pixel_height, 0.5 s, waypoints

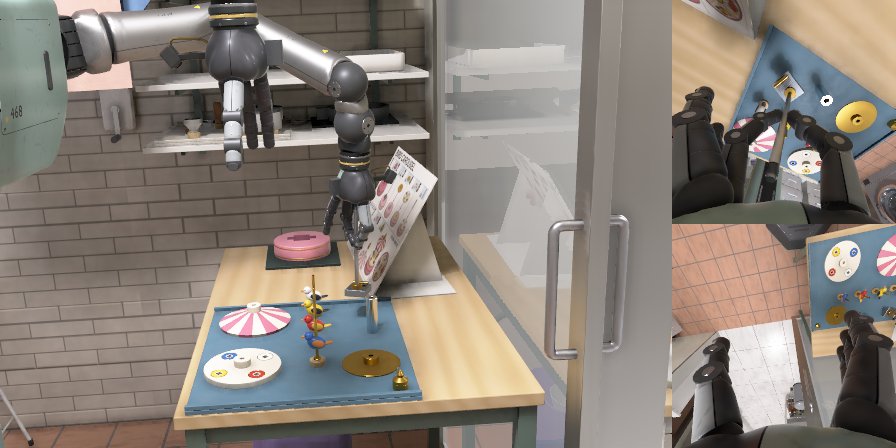R -125 148 916, 0 100 0, 4 0 100, 126, tips 0 -75 145, 23 74 147, 0 74 147, -23 74 147. L 20 415 1369, -3 100 7, 47 7 -88, 2, tips 0 12 144, 23 -83 143, 0 -8 146, -23 -82 144. Base. Camera 591, -1 27 96, 100 4 0

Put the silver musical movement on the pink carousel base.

R243146443500500500500 L342219197500501500498t500482491i500505502m500527484r500503501
